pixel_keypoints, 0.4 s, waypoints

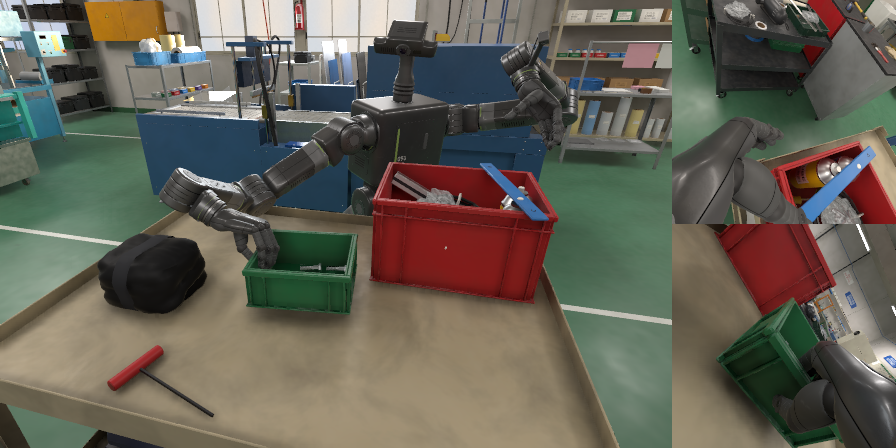R -152 87 807, 29 95 11, 96 -28 -7, 0, tips 15 41 122, 18 54 124, 4 54 123, -13 53 122, -28 55 109. L 462 -226 907, -53 78 -33, -85 -51 16, 96, tips 15 12 123, 21 -106 124, 4 -106 125, -13 -107 122, -28 -104 102. Camera 499, 0 -90 -44

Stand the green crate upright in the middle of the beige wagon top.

R410495511423577510432573510t504527486i502481491m500494497r501497499l500498499 L712305500
